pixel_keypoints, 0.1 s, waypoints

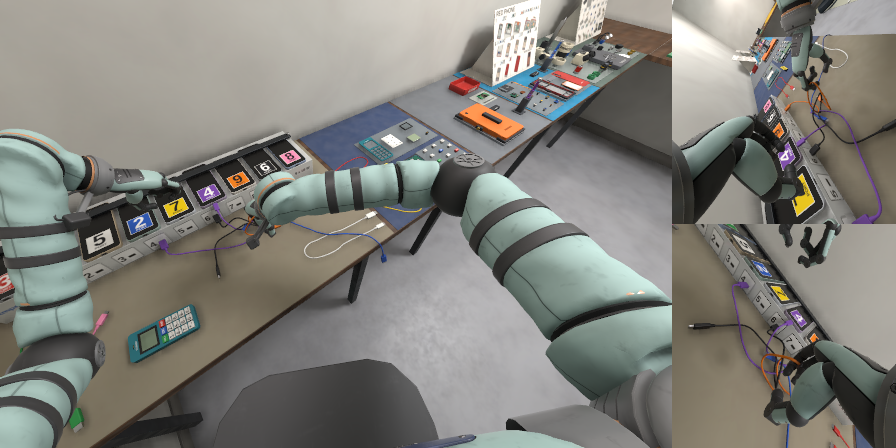R -177 10 584, -2 57 82, -74 -57 37, 13, tips 14 21 90, 14 56 91, 5 37 63. L -367 -44 514, -14 46 88, -74 54 -40, 12, tips 14 -22 90, 14 -57 92, 5 -36 62. Base. Head -9 46. Camera 1329, 2 -58 -82

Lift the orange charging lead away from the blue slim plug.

R423498524439547517429532521t500500500i499501500m500500500 L295412501322473503335464498t500500500i500500500m500500500 B500500500 E500499
